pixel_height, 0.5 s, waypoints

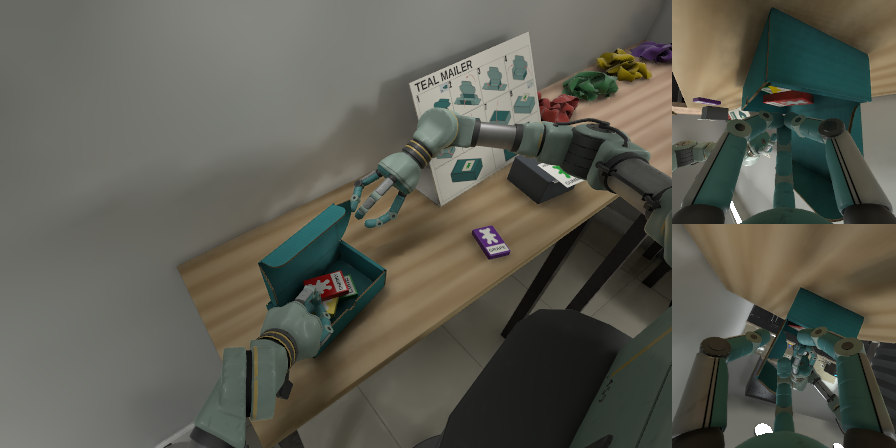R 32 572 549, -70 51 -50, 57 -2 -82, 36, tips 0 -26 146, 23 13 146, -23 13 146. L -60 588 342, 26 60 76, -90 43 -3, 0, tips 0 8 145, 6 -4 145, -7 -4 145. Base. Camera 675, -3 74 67, 100 4 0

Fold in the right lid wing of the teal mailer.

R358215099504495504501t500501500i500500500m500500500 L336280081490488491503t500501501i502499502m499500502 B500500499
